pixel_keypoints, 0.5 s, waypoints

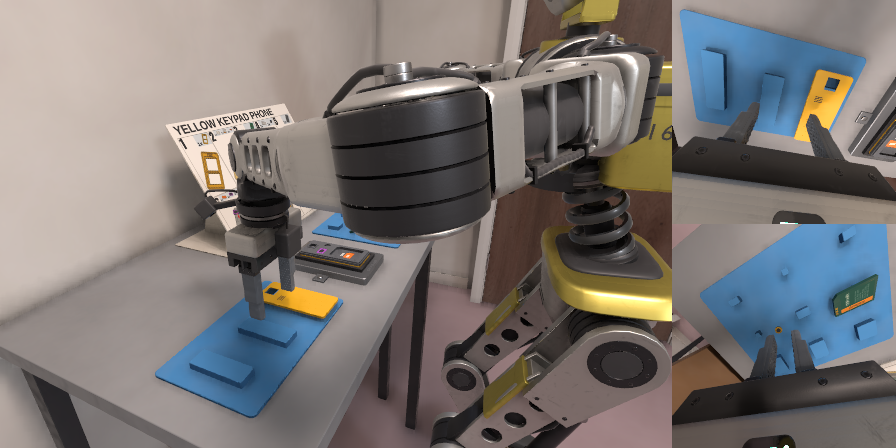R 105 -71 959, 2 92 39, -64 31 -71, 22. L -92 105 551, 2 92 40, 43 -37 82, 66. Base. Camera 362, -2 -92 -39

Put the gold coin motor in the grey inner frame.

R542399516546464515537470516 L429492500 B500500500
